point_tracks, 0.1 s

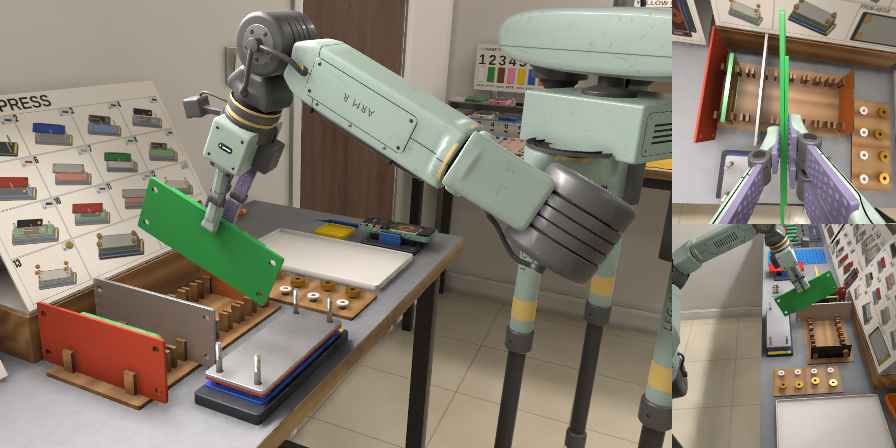R -156 -10 829, -37 77 52, 38 -38 84, 6. Base. Camera 1306, 3 -95 -31
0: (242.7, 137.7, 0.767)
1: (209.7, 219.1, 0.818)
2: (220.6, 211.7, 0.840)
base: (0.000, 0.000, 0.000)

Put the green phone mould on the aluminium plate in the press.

0: (266.3, 151.3, 0.745)
1: (229.0, 222.5, 0.813)
2: (235.4, 213.8, 0.828)
